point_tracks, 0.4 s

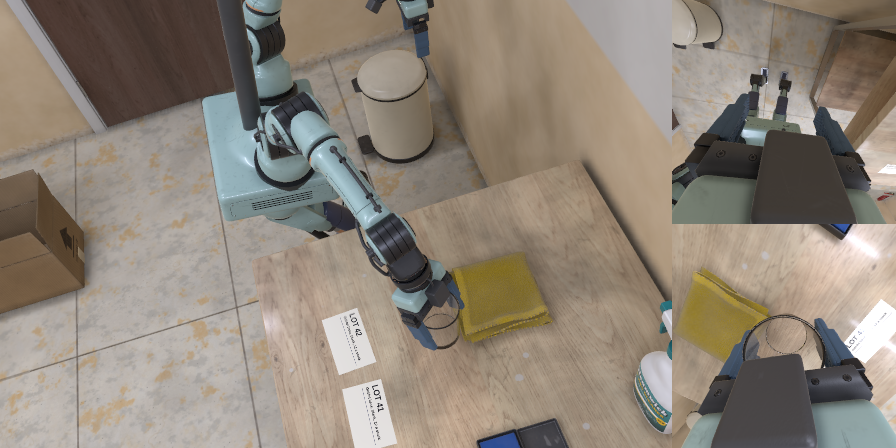R 188 174 1283, 45 67 59, -58 72 -39, 83. L 183 -426 1649, 19 58 79, 22 76 -61, 94. Camera 1267, -19 -58 -79
0: (414.9, 278.8, 1.213)
1: (455.8, 299.1, 1.303)
2: (425.6, 344.0, 1.263)
10: (409.2, -7.3, 1.554)
11: (422.5, 51.7, 1.614)
12: (407.9, 21.5, 1.684)

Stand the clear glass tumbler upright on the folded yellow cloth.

0: (460.8, 235.8, 1.228)
1: (497.3, 260.1, 1.317)
2: (470.7, 300.4, 1.280)
10: (409.2, -7.3, 1.554)
11: (422.4, 51.7, 1.614)
12: (407.9, 21.5, 1.684)
